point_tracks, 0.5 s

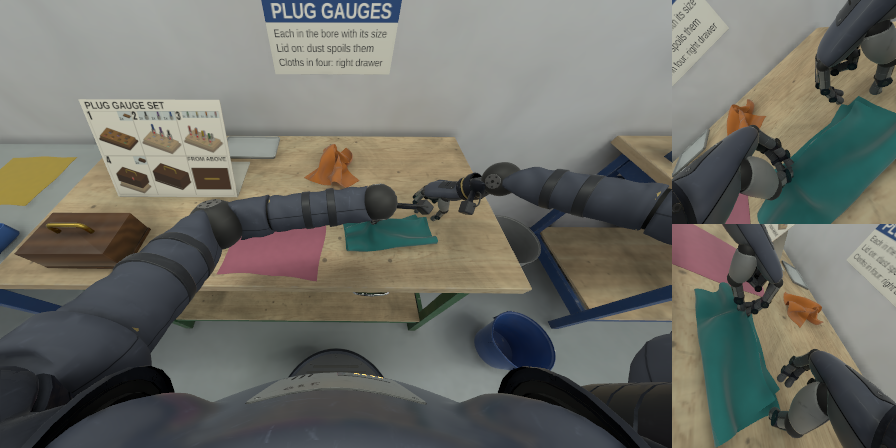R 276 -34 685, 0 58 81, -73 -56 40, 36, tips 15 21 124, 24 73 125, 6 73 125, -10 40 66, -21 39 60. L 108 -11 658, 0 59 81, -9 81 -58, 0, tips 16 -44 122, 23 -55 124, 6 -54 123, -10 -43 56, -22 -42 51. Base. Head 0 54. Camera 1491, 0 -58 -81
0: (440.1, 183.3, 0.588)
1: (433.4, 216.8, 0.674)
2: (417.0, 206.9, 0.697)
3: (0.015, 0.021, 0.124)
4: (0.024, 0.073, 0.125)
5: (0.006, 0.073, 0.125)
6: (-0.010, 0.040, 0.066)
7: (-0.021, 0.039, 0.060)
10: (378.1, 190.4, 0.560)
11: (371.8, 222.0, 0.652)
12: (371.7, 216.5, 0.663)
13: (0.016, -0.044, 0.122)
14: (0.023, -0.055, 0.124)
15: (0.006, -0.054, 0.123)
16: (-0.010, -0.043, 0.056)
17: (-0.022, -0.042, 0.051)
base: (0.000, 0.000, 0.000)
head: (0.002, 0.949)

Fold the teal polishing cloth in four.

0: (440.3, 182.3, 0.587)
1: (433.6, 216.0, 0.674)
2: (417.4, 206.1, 0.696)
3: (0.015, 0.022, 0.124)
4: (0.024, 0.072, 0.125)
10: (378.3, 189.9, 0.554)
11: (372.0, 221.8, 0.645)
12: (371.9, 216.3, 0.657)
13: (0.018, -0.066, 0.111)
14: (0.021, -0.044, 0.120)
15: (0.005, -0.044, 0.118)
16: (-0.010, -0.044, 0.056)
17: (-0.021, -0.041, 0.051)
